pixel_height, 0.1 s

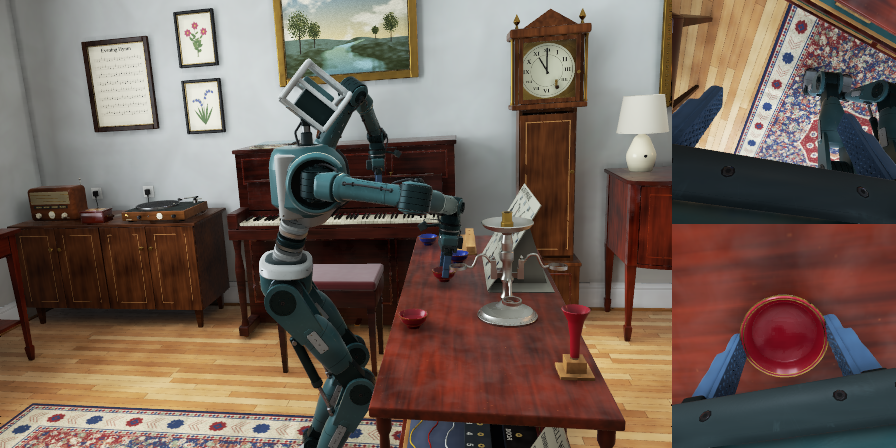R 311 544 1743, -14 99 2, 8 -1 100, 73. L 150 348 2267, 0 100 -1, -1 -1 -100, 110. Base. Camera 592, -1 21 98, 100 6 0

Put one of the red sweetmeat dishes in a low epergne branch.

R449262074500479500494 L378187244 B500500500
